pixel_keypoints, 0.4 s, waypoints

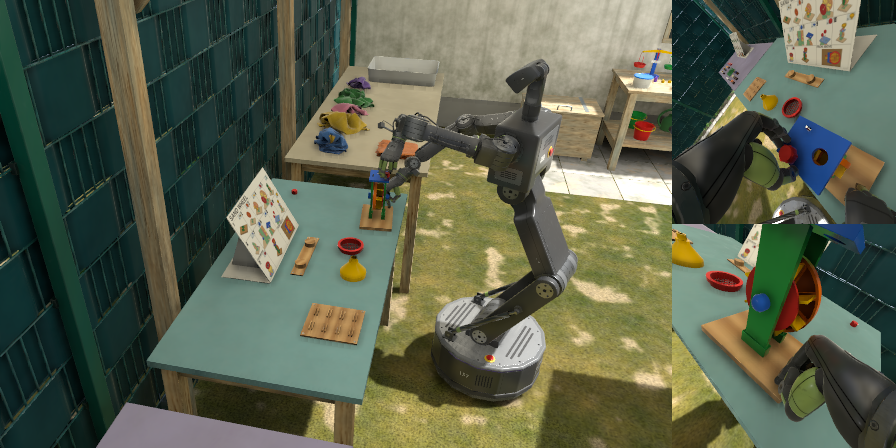R 237 -81 2567, -7 97 22, -97 -1 -25, 0, tips 21 42 81, 18 42 122, 6 44 75, -10 40 66, -22 38 60. L 214 -215 2397, -2 86 51, 54 -42 73, 36, tips 15 -21 125, 24 -72 126, 6 -72 125, -10 -40 66, -22 -39 60. Base. Camera 1282, 2 -85 -52

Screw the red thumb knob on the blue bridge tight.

R553437503554475503550475503t500502500i495510503m500500500r500500500l500500500 L551384500551421498547426502t500492500i500509500m500508500r500500499l500500500 B500500500
